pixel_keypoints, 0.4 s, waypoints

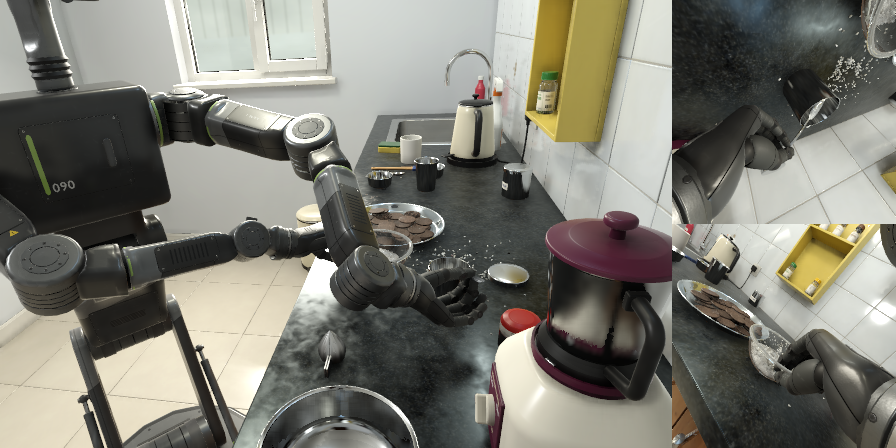R 17 72 909, 57 61 55, 71 -71 5, 0, tips 16 41 124, 22 54 125, 5 56 125, -12 62 121, -28 52 109. L 222 90 716, 89 -36 29, -19 -86 -48, 0, tips 17 -41 124, 19 -54 121, 3 -50 118, -12 -73 122, -28 -75 109. Camera 1410, -6 -90 -42

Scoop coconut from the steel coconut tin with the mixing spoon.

R473498500503556500511543500t505524489i497478489m500495498r500496498l500500500 L573627489635574481634588485t501477490i501510495m502508495r500500500l500499500
